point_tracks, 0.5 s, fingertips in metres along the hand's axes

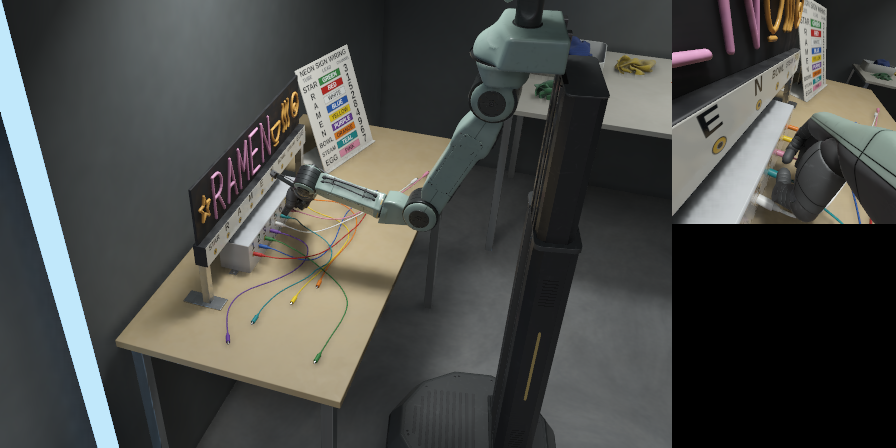R -155 -44 2399, -43 68 60, 32 -50 80, 1, tips 22 42 129, 24 71 131, 8 52 89, -13 49 79. Base. Camera 2305, 0 -81 -59
0: (301.5, 182.5, 2.328)
1: (285.2, 210.9, 2.391)
2: (287.7, 207.7, 2.407)
3 thumb: (0.022, 0.042, 0.129)
4 index: (0.024, 0.071, 0.131)
5 middle: (0.008, 0.052, 0.089)
6 ring: (-0.013, 0.049, 0.079)
base: (0.000, 0.000, 0.000)

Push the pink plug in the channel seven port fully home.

0: (307.8, 180.7, 2.355)
1: (291.5, 207.6, 2.423)
2: (294.1, 204.5, 2.439)
4 index: (0.024, 0.071, 0.130)
5 middle: (0.008, 0.052, 0.090)
base: (0.000, 0.000, 0.001)
